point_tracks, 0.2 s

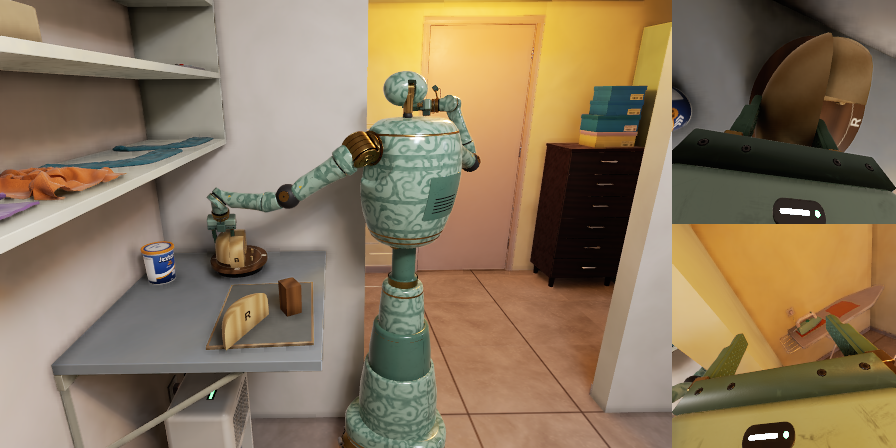R 344 -566 1983, -94 -3 34, 35 -12 93, 110. L -470 66 1719, -7 78 62, 99 -3 15, 58. Base. Camera 718, -1 -95 -31
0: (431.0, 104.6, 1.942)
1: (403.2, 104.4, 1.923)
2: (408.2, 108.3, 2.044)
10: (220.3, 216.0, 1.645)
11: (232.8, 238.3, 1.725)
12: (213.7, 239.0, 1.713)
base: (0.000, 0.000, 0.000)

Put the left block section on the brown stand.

0: (430.6, 104.6, 1.942)
1: (402.9, 104.4, 1.923)
2: (407.8, 108.3, 2.044)
10: (221.2, 220.5, 1.652)
11: (232.8, 242.6, 1.731)
12: (216.0, 243.4, 1.721)
